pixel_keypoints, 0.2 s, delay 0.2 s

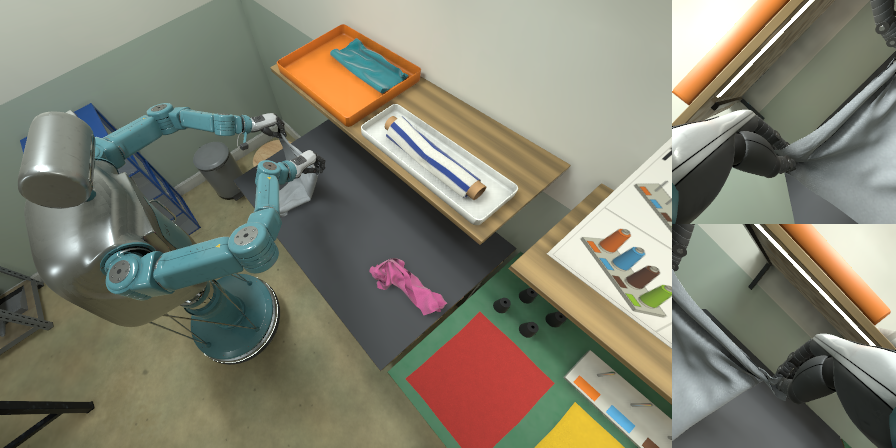R -67 -188 1101, 40 23 89, 64 -76 -9, 0, tips 13 50 120, 22 51 124, 3 53 125. L -208 -343 1212, 44 26 86, -73 66 17, 0, tips 14 -43 125, 22 -53 126, 4 -48 126. Base. Camera 1073, -13 -49 -86

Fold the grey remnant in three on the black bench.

R470402529484426526487419526t506523487i498482490m501489494 L432345525449372523453367523t506464480i497526487m501512493 B500500500
